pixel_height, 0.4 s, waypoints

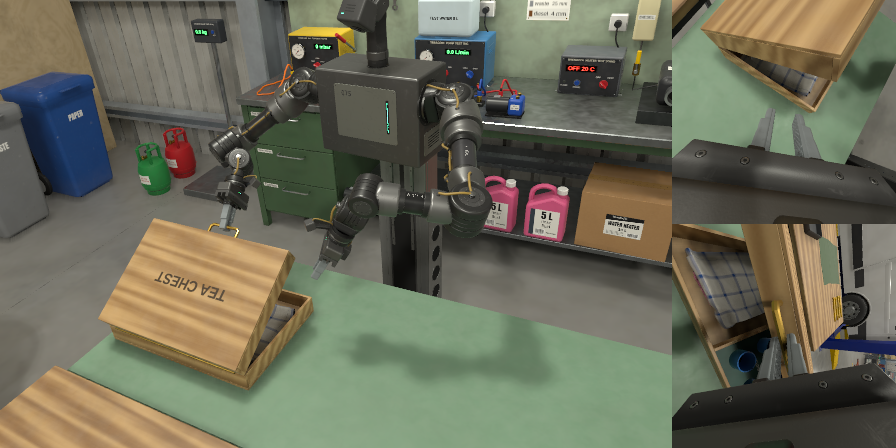R -407 831 1391, -22 61 -76, -29 -79 -54, 10. L -131 867 1184, -53 85 6, 12 0 99, 26. Base. Camera 1102, -5 52 85, 100 9 0

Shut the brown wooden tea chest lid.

R239243175511501495490 L316270235500500500500 B500500500
